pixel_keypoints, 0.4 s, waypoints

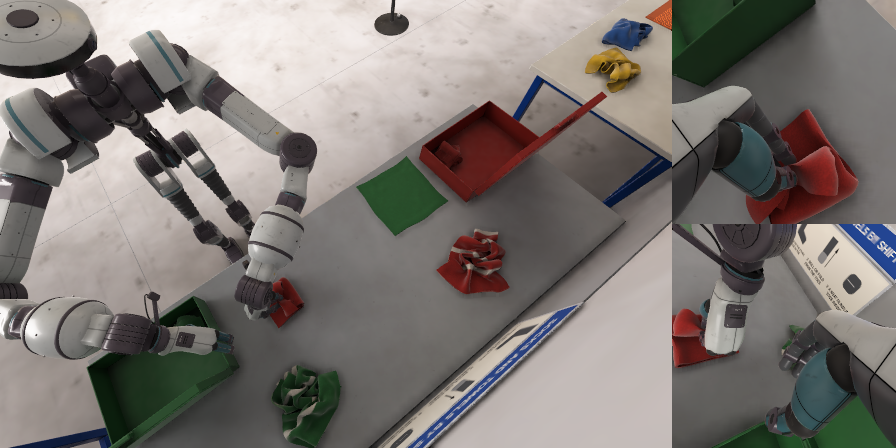R -356 346 945, 7 42 90, 98 11 -13, 56, tips 21 20 154, 30 96 154, 6 96 154. L -215 274 1126, 46 9 88, 66 -70 -28, 1, tips 21 -39 154, 29 -61 154, 5 -60 153. Base. Camera 1988, -7 -42 -90

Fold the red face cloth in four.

R361667500t500500500i500500501m500501500 L415621502439613503438616500t504470489i499517492m501506496 B500500500
